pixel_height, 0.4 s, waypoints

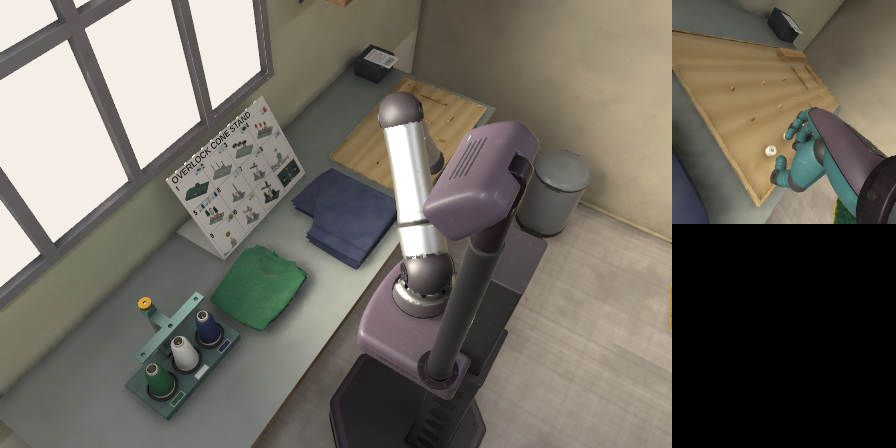R 274 1315 1207, 1 100 7, 11 -7 99, 16, tips 17 25 106, 17 69 108, 6 43 74, -10 40 66, -22 39 59. Base. Camera 1363, 1 79 61, 100 -1 0

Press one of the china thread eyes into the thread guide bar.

R416175045500500500501t500500500i500500500m500500500r500500500l500500500 B500500500
